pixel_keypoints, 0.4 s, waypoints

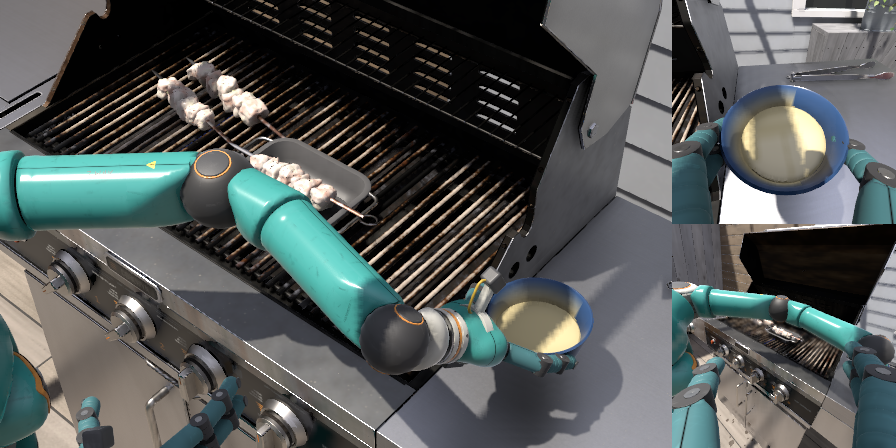R -167 172 1056, 15 -56 81, 96 -11 -26, 126, tips 0 -75 146, 12 74 147, -12 74 147. L 227 125 1307, 71 3 70, 58 54 -61, 104, tips 0 61 146, 12 -64 147, -12 -57 147. Camera 1078, -4 -73 -68

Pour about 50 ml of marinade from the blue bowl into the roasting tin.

R286886500 L576645468678685471617599467t500463498i500531502m500532499
